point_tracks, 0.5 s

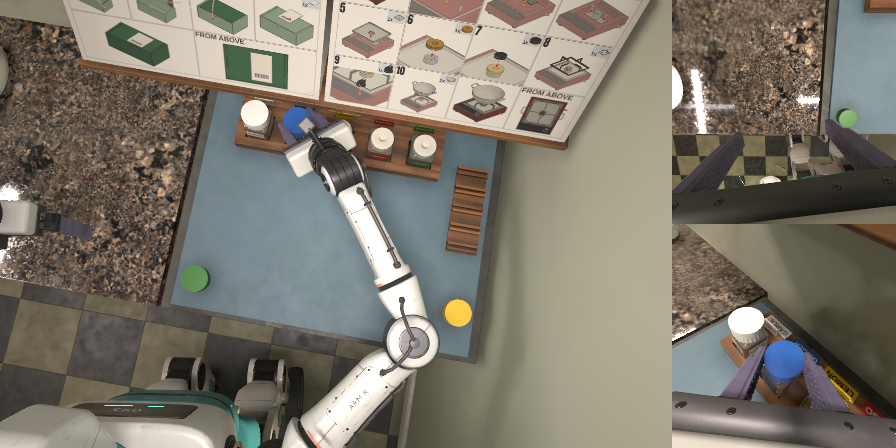R -82 -217 1073, -36 -51 78, 87 -50 7, 57. L -506 12 884, -1 15 99, 100 2 0, 128. Base. Camera 1158, 1 -15 -99
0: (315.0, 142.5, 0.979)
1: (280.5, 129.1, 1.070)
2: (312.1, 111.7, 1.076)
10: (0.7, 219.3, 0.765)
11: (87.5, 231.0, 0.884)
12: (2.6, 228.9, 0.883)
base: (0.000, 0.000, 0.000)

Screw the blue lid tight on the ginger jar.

0: (288.2, 148.2, 0.980)
1: (281.1, 119.3, 1.076)
2: (312.3, 122.7, 1.075)
10: (0.7, 219.0, 0.765)
11: (87.5, 230.8, 0.884)
12: (2.7, 228.7, 0.884)
